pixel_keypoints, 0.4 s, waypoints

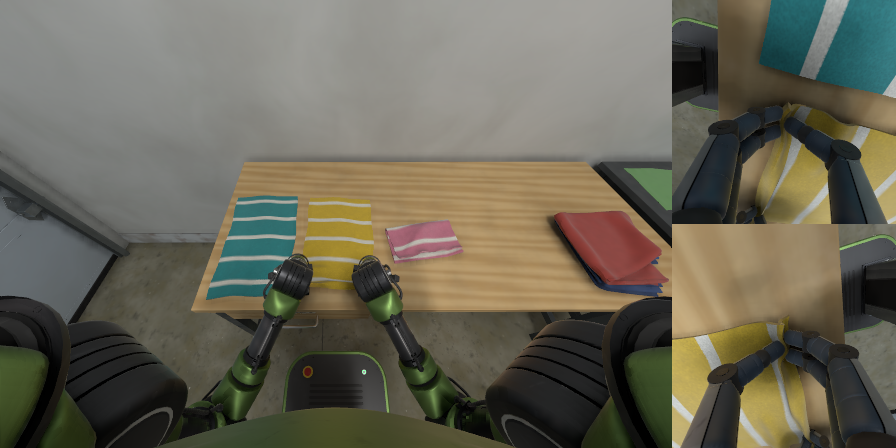R 95 205 735, 0 58 81, -18 80 -57, 0, tips 0 -8 143, 12 8 145, -12 8 144. L -108 200 739, 0 58 81, -14 -80 58, 0, tips 0 8 143, 12 -9 145, -12 -8 145. Base. Head 0 54. Camera 1534, 0 -58 -81

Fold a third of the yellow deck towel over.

R533560480529579483528588483t500516491i500486494m500487494 L461556481466579480467582487t500484491i500514494m500514494 E499500
